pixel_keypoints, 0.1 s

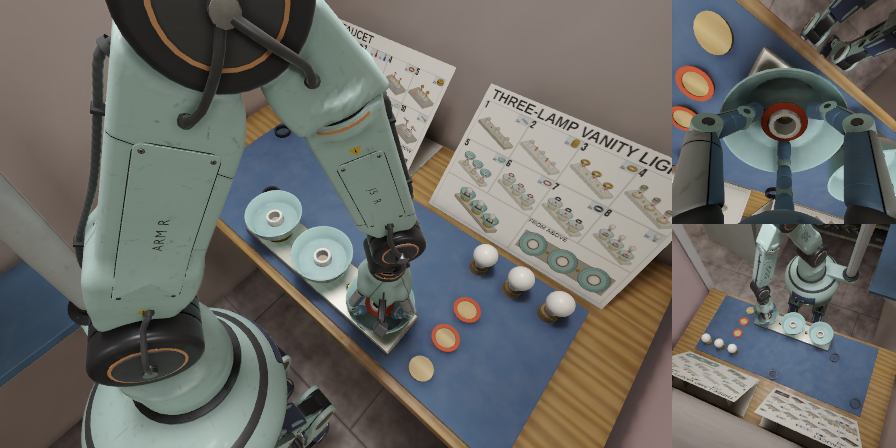R 85 151 681, 3 57 82, -78 -50 38, 55, tips 0 -35 147, 31 18 147, -31 18 147. Base. Camera 743, -4 -57 -82

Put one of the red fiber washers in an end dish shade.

R548570486564633482523592493t500487500i510506500m490506500 B500500500
